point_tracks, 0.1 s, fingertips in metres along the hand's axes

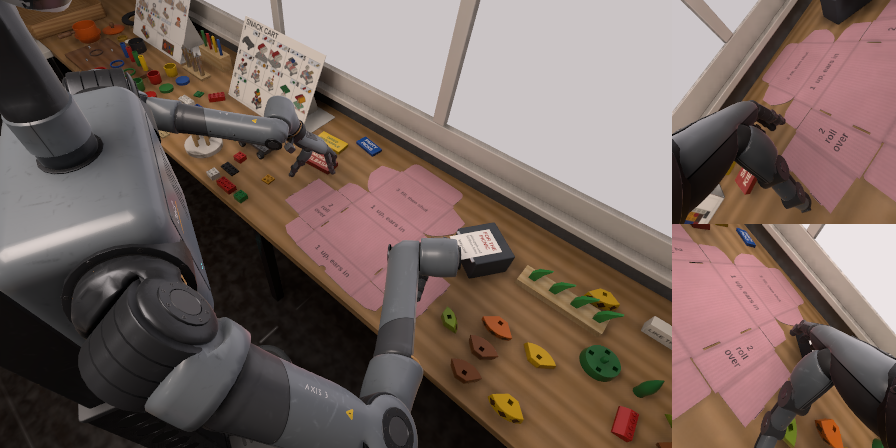R 222 122 936, -4 68 73, 45 -64 62, 96, tips 17 -37 106, 32 130 106, 6 131 108, -21 131 104. L -68 -159 1145, -14 66 74, -93 18 -33, 96, tips 17 18 119, 29 -106 123, 6 -109 124, -18 -109 120. Base. Camera 1710, 0 -62 -79
0: (437.7, 241.4, 0.848)
1: (418.6, 291.2, 0.900)
2: (433.2, 256.8, 0.972)
3 thumb: (0.017, -0.037, 0.106)
4 index: (0.032, 0.130, 0.106)
5 middle: (0.006, 0.131, 0.108)
6 ring: (-0.021, 0.131, 0.104)
10: (316.2, 136.4, 1.056)
11: (293.3, 172.3, 1.125)
12: (330.2, 167.1, 1.164)
13 thumb: (0.017, 0.018, 0.119)
14 index: (0.029, -0.106, 0.123)
15 middle: (0.006, -0.109, 0.124)
16 ring: (-0.018, -0.109, 0.120)
base: (0.000, 0.000, 0.000)

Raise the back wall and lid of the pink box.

0: (437.8, 247.7, 0.866)
1: (417.1, 295.3, 0.920)
2: (434.7, 262.6, 0.989)
4 index: (0.032, 0.130, 0.107)
5 middle: (0.006, 0.131, 0.107)
10: (317.7, 140.5, 1.079)
11: (295.2, 176.5, 1.144)
12: (330.2, 169.8, 1.189)
13 thumb: (0.017, 0.017, 0.120)
15 middle: (0.006, -0.107, 0.125)
16 ring: (-0.018, -0.108, 0.121)
